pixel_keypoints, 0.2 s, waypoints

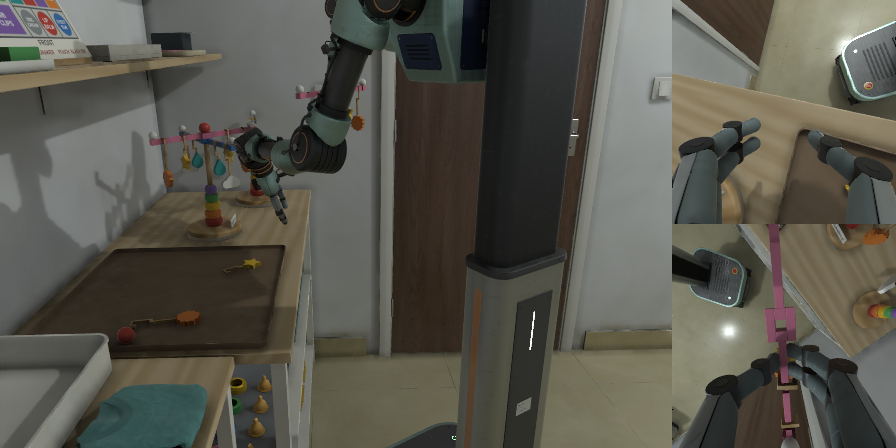R 16 -426 1635, 1 94 33, -80 -19 57, 2, tips 0 -10 145, 12 9 146, -12 9 146. L -154 -34 1495, 27 73 63, 21 59 -78, 51, tips 0 35 145, 12 -33 146, -12 -34 146. Base. Camera 1390, -2 -94 -33

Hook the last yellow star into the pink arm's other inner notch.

R504236500506296502502296499t500523488i500479489m500480490 L415457466430524451413511451t500500500i500500500m500500500 B500500500
